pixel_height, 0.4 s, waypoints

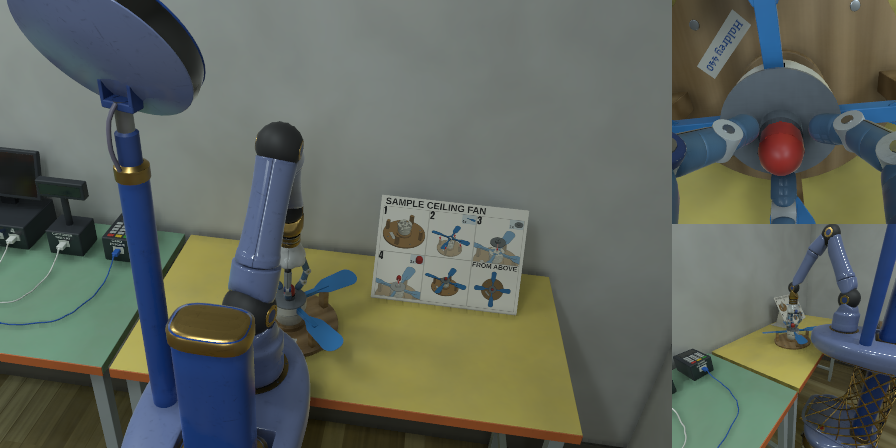R -83 1084 1358, 0 100 0, -1 0 100, 38, tips 0 -27 146, 23 13 147, -24 13 147. Base. Camera 1210, 2 54 84, 100 -4 0

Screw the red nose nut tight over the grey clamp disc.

R288288126500392500501t500501500i500500500m500500500 B500500500
